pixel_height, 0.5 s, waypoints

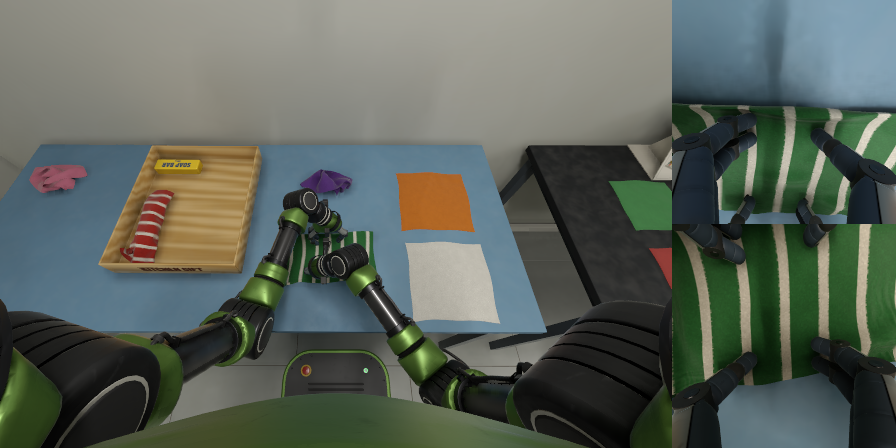R -29 861 312, 5 97 23, 100 -5 1, 58, tips 0 -38 146, 12 36 147, -12 37 147. L -29 863 430, -1 100 0, 100 1 1, 57, tips 0 37 145, 12 -37 147, -12 -37 147. Base. Head 0 60. Camera 880, 0 87 50, 100 0 0

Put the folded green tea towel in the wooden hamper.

R326272016500500500472t500518496i500486498m500486498 L327239015500500500481t500487498i500510499m500510499 B500500500 E500500
